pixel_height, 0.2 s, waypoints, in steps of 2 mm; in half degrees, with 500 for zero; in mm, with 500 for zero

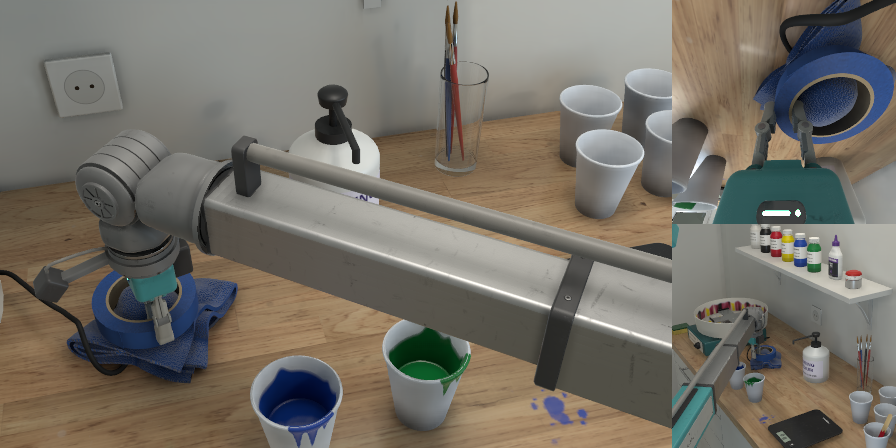R -194 616 567, -1 100 1, -48 -1 88, 15. Camera 1584, -1 65 76, 100 1 0

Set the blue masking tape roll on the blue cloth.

R158321486500501499485
